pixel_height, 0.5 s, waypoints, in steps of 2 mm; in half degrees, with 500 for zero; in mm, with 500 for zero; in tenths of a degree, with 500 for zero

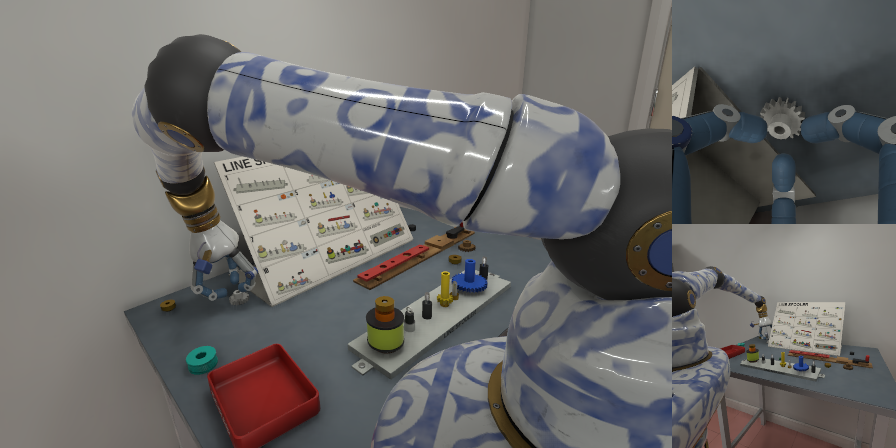R -227 358 643, 16 98 13, -91 9 40, 28, tips 0 -22 133, 19 11 133, -19 11 133. Base. Camera 1185, -3 35 94, 100 8 0

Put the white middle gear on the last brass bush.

R236294406t500499501i500500500m500500500 B500500500
